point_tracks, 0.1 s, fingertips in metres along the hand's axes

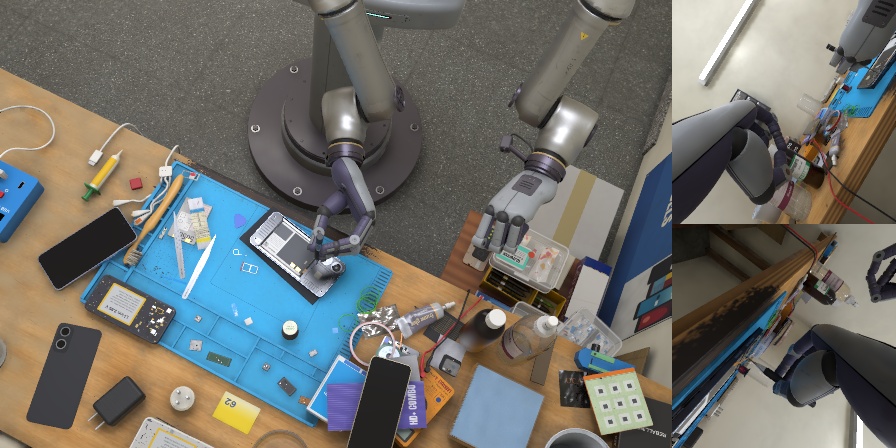R -24 41 1140, -61 75 -27, 79 60 -12, 5, tips 15 39 137, 23 61 137, 5 61 137, -12 59 133. L 252 55 1120, -19 91 38, 61 -20 77, 0, tips 16 -42 112, 23 -55 113, 5 -31 79, -11 -28 71. Camera 1154, 7 -37 -93
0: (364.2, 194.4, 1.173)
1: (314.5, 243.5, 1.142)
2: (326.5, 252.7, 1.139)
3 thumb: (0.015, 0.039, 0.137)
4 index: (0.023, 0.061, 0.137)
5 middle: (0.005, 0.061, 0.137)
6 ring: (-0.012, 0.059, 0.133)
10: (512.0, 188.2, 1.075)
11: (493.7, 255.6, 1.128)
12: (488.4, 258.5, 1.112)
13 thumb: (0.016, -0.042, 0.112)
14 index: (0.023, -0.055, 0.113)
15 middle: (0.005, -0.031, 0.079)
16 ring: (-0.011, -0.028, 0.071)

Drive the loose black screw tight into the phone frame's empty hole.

0: (367.6, 199.0, 1.178)
1: (315.9, 245.5, 1.150)
2: (324.8, 253.5, 1.147)
3 thumb: (0.024, 0.073, 0.122)
4 index: (0.021, 0.040, 0.127)
5 middle: (0.005, 0.052, 0.132)
6 ring: (-0.013, 0.055, 0.132)
10: (511.9, 188.5, 1.075)
11: (493.7, 255.7, 1.128)
12: (488.2, 258.7, 1.112)
13 thumb: (0.017, -0.043, 0.112)
14 index: (0.023, -0.055, 0.112)
15 middle: (0.005, -0.033, 0.086)
16 ring: (-0.011, -0.029, 0.076)
